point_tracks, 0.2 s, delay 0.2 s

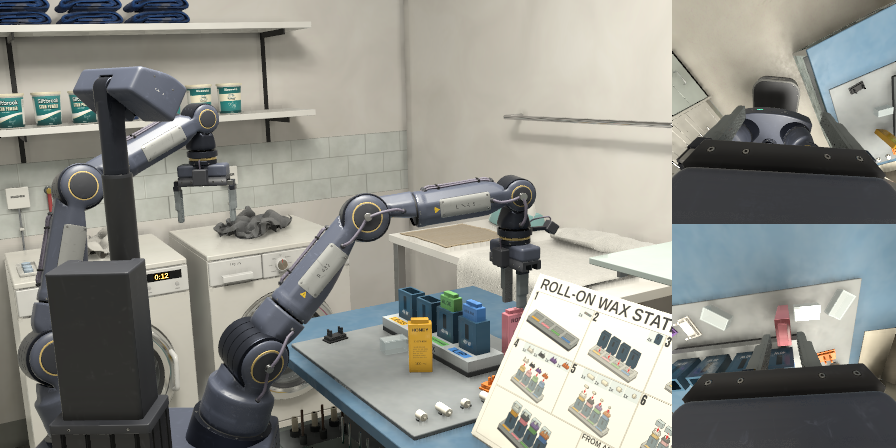R 371 156 1557, 4 98 20, 41 17 -90, 36. L -296 -18 1721, 4 98 20, 100 -3 -7, 110. Base. Camera 622, -4 -98 -20
0: (513.6, 241.9, 1.533)
1: (505.1, 294.6, 1.583)
2: (521.9, 301.6, 1.532)
10: (202.2, 163.4, 1.697)
11: (234.1, 214.6, 1.716)
12: (178.4, 216.2, 1.725)
base: (0.000, 0.000, 0.000)

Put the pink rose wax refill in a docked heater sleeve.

0: (513.5, 250.5, 1.538)
1: (505.1, 302.8, 1.587)
2: (521.9, 310.0, 1.537)
10: (202.0, 163.4, 1.697)
11: (234.0, 214.5, 1.716)
12: (178.3, 216.2, 1.725)
base: (0.000, 0.000, 0.001)
